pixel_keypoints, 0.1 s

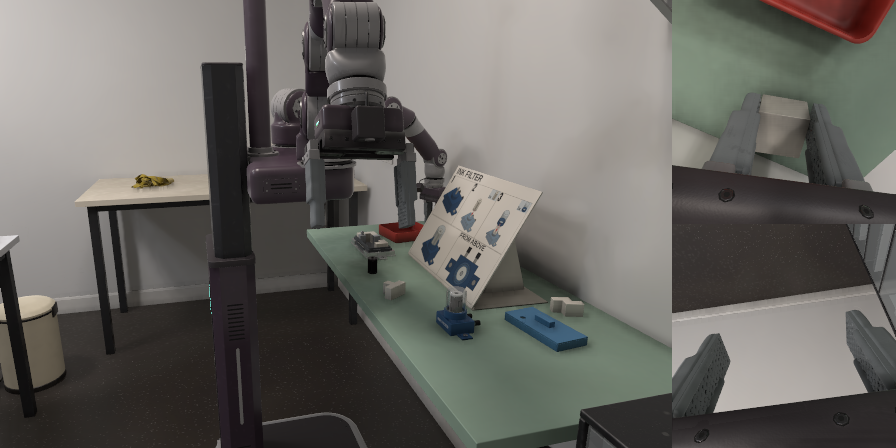R 30 -8 583, 4 99 -14, 97 -1 25, 94. L 344 -13 1830, 2 97 26, -56 -20 80, 38. Base. Camera 1284, -1 -97 -25

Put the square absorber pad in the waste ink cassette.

R521336500477488500572488500 L596442499591490497600494502 B500500500
